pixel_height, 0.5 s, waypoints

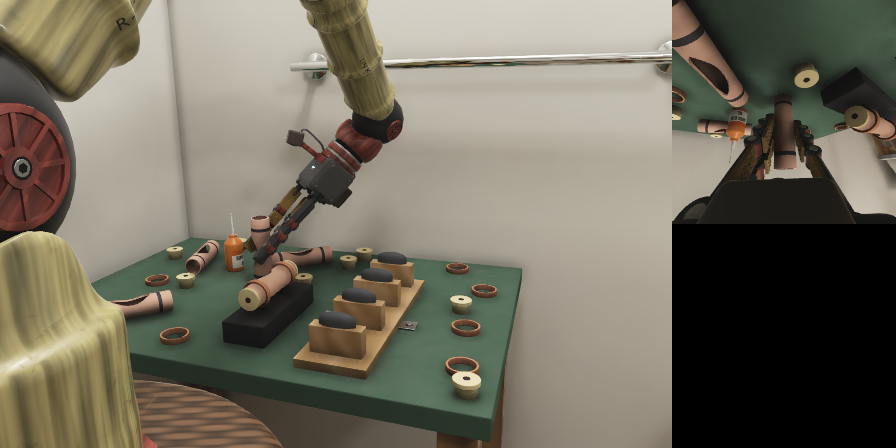R -123 273 886, -68 71 -18, 26 0 -97, 28. Camera 336, -1 26 97, 100 2 0

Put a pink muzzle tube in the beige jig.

R285223111508519454491
